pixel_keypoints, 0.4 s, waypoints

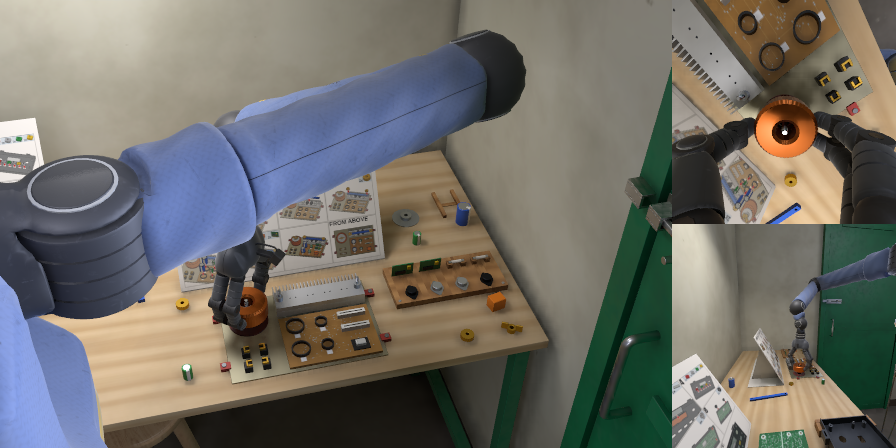R -167 145 1553, 1 75 66, -45 59 -67, 70, tips 0 -46 176, 15 46 178, -15 46 178. Base. Camera 1180, -1 -76 -65

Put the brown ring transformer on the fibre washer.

R404542500420593497399632503t500527494i500478496m500480496 B500500500
